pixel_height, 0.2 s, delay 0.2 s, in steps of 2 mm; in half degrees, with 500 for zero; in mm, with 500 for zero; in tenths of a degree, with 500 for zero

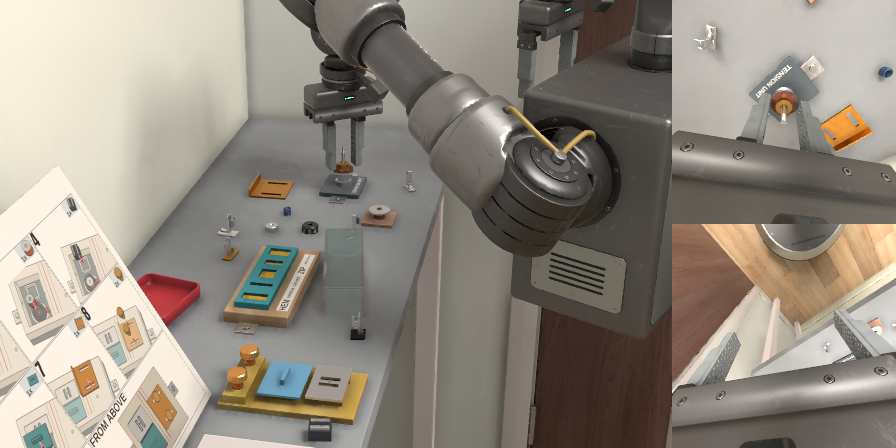R 302 511 1556, 0 100 0, -61 0 -79, 110. L 8 652 1602, 0 100 0, -92 0 -39, 31. Base. Camera 1562, 0 43 90, 100 1 0

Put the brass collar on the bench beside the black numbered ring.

L342157456500500500469 B500500500
